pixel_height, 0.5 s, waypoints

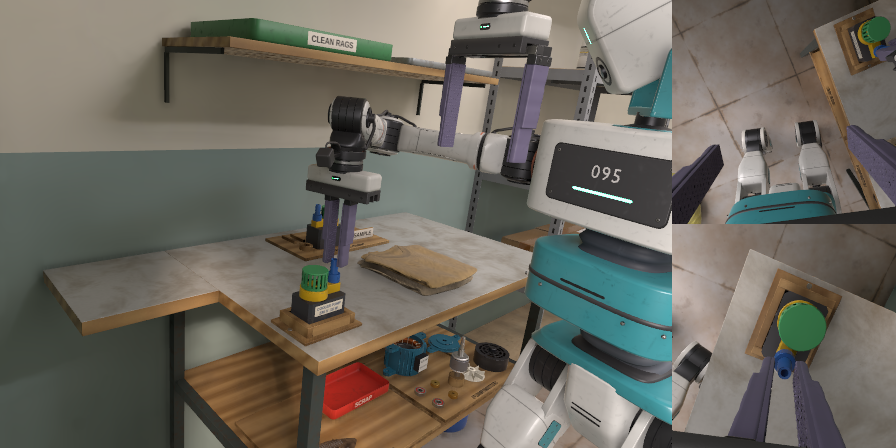R 27 303 838, 0 100 0, -83 0 55, 20. L 205 60 674, 0 100 0, -46 0 89, 128. Base. Camera 431, 3 27 96, 100 -9 0

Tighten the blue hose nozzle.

R334257128500499500480 L477144371 B500500500
